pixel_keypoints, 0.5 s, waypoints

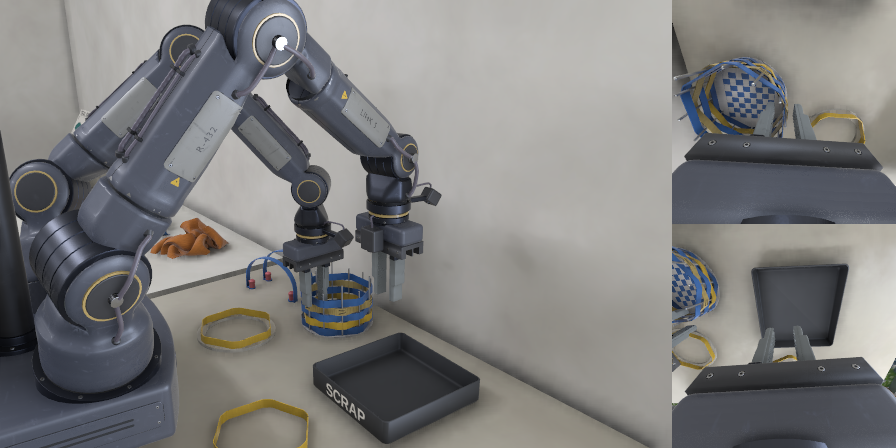R 85 107 989, 2 95 31, 61 23 -76, 27. L -41 143 1182, 2 95 31, -79 20 -58, 26. Base. Camera 576, -1 -95 -31

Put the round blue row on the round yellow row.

R551491500 L476521500473609506482606494 B500500500
